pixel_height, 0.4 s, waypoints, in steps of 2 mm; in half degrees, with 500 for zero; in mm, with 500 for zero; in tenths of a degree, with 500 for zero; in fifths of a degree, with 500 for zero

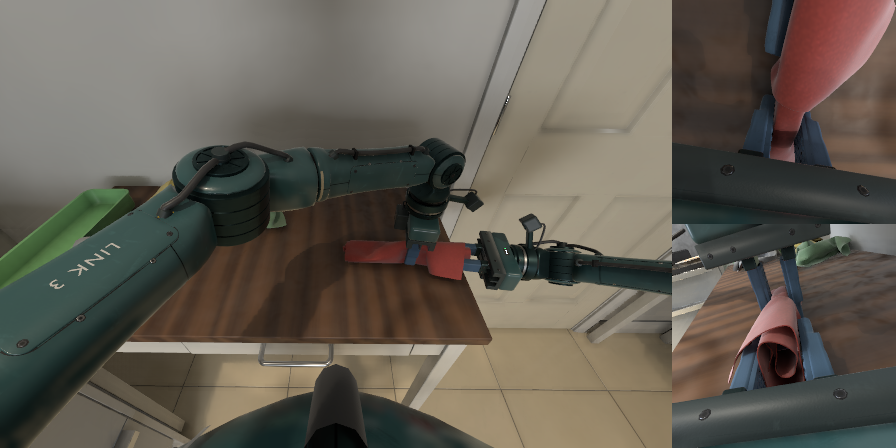R 213 398 351, -98 6 18, 18 1 98, 27. L 152 408 363, -1 100 2, -17 2 -99, 19. Base. Head 0 42. Camera 1278, 0 67 74, 100 0 0

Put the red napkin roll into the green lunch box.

R494257445500500500500 L409253435500500500494 B500500500
